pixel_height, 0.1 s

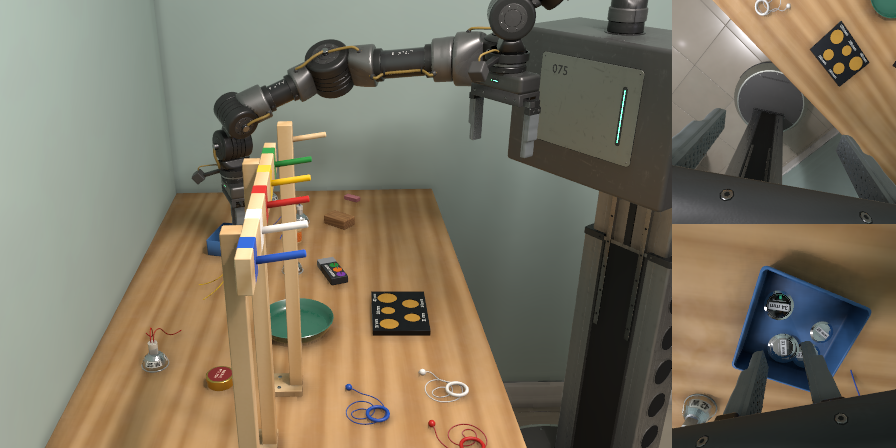R -244 704 1552, 0 100 0, -35 0 94, 34. L 275 374 1161, 0 100 0, -55 0 84, 110. Base. Camera 769, -1 41 91, 100 2 0

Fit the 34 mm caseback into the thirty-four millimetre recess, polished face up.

R230226064500463500501 L499140394500500500500 B500500500
